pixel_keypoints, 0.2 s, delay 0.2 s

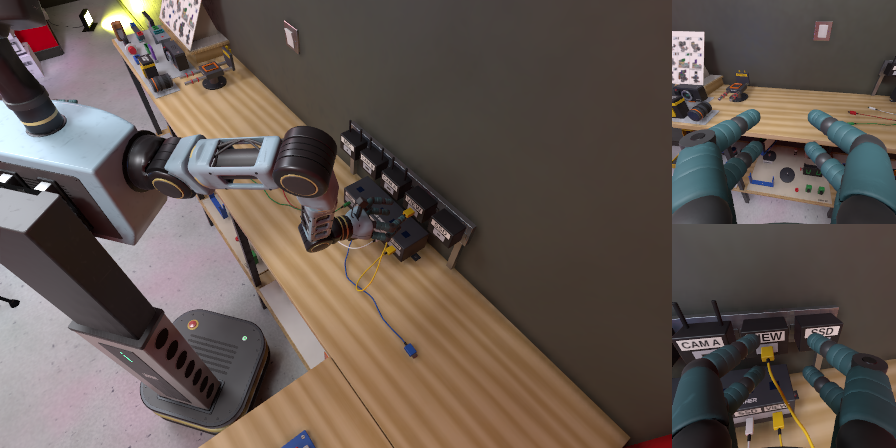R 147 -22 1003, 89 -21 41, 43 71 -56, 44, tips 19 -30 131, 19 30 131, -19 27 130, -19 -28 131. L -796 -345 1199, 72 -40 57, 68 57 -45, 44, tips 19 30 131, 19 -30 131, -19 -30 131, -19 30 131. Base. Camera 1852, 0 -62 -79

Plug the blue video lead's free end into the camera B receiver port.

R502523475547511452552539452i500500500m500502501r500499500 L199347500247339500240326500t500500500i500500500m500500500r500500500 B500500500
